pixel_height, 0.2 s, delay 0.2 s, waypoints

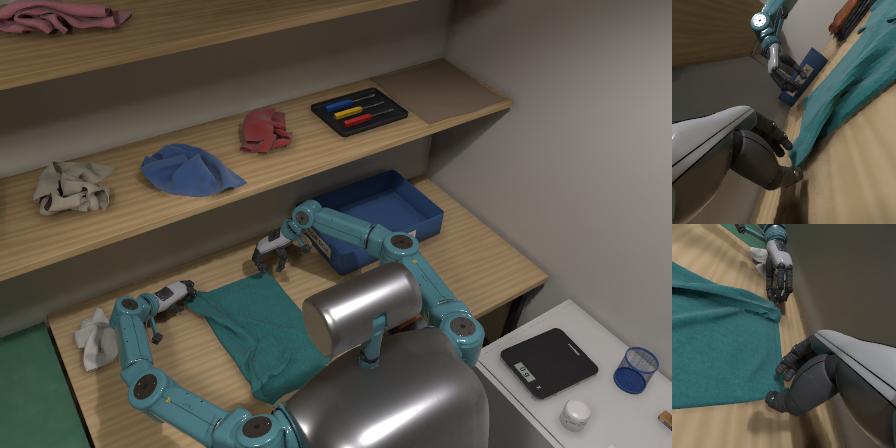R -139 1248 1254, 1 100 -1, -100 1 1, 27, tips 15 26 124, 21 67 125, 4 68 125. L -369 1279 1142, 14 86 49, -60 47 -65, 27, tips 16 -26 125, 21 -68 125, 4 -68 125. Base. Camera 1311, 3 65 76, 100 -4 0

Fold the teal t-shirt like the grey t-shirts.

R270267062500498501501t500500500i500501500m500501500 L186302024501501499501t499500499i500500500m500500500 B500500500
